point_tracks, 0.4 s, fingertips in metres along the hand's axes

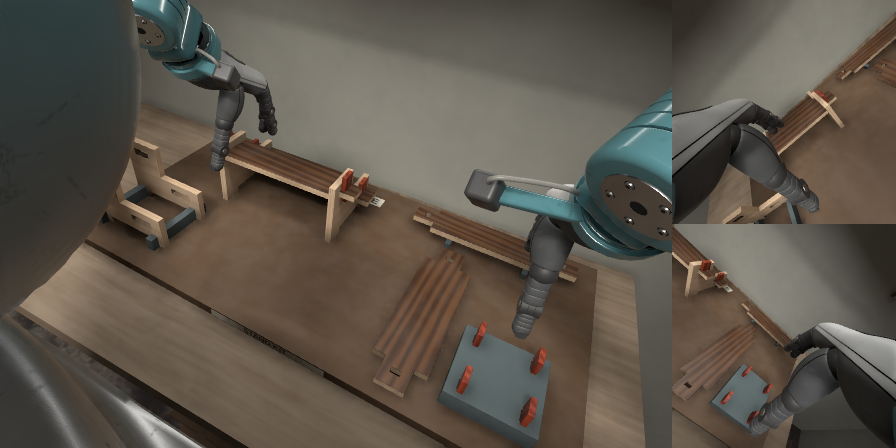R 189 54 403, -8 75 65, 46 -55 70, 96, tips 15 -12 123, 21 106 124, 4 106 125. L -126 -112 580, -8 75 65, -46 55 -70, 96, tips 15 12 123, 21 -106 124, 4 -106 125. Camera 547, 8 -75 -65
0: (590.8, 176.4, 0.325)
1: (522.3, 322.6, 0.363)
2: (538.4, 244.0, 0.443)
3 thumb: (0.015, -0.012, 0.123)
4 index: (0.021, 0.106, 0.124)
5 middle: (0.004, 0.106, 0.125)
10: (237.8, 53.9, 0.502)
11: (216.5, 160.7, 0.540)
12: (267.8, 125.6, 0.620)
13 thumb: (0.015, 0.012, 0.123)
14 index: (0.021, -0.106, 0.124)
15 middle: (0.004, -0.106, 0.125)

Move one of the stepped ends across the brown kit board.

0: (585.1, 170.5, 0.331)
1: (517.8, 314.6, 0.369)
2: (535.4, 238.9, 0.449)
10: (240.4, 50.9, 0.510)
11: (219.0, 156.2, 0.548)
12: (269.8, 122.3, 0.628)
